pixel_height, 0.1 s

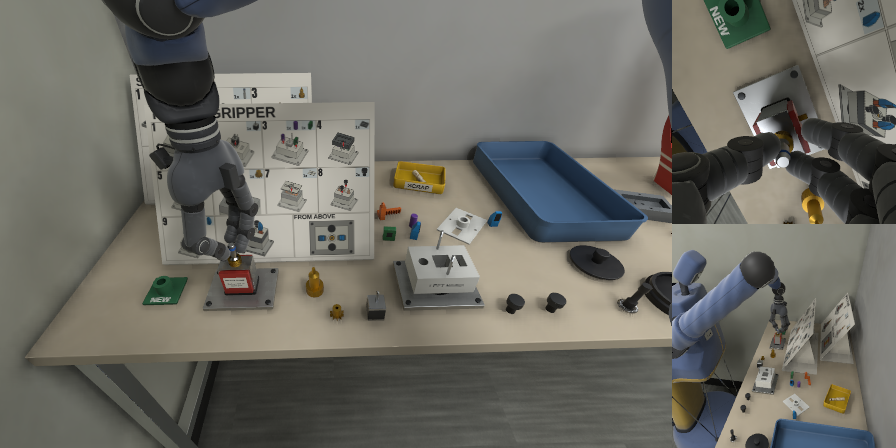R -177 350 372, -1 100 0, 41 0 91, 9, tips 0 -14 176, 15 23 178, -15 12 178. Camera 461, 0 64 77, 100 0 0

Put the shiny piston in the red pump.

R226243110500500500491t500504498i500500500m500494498
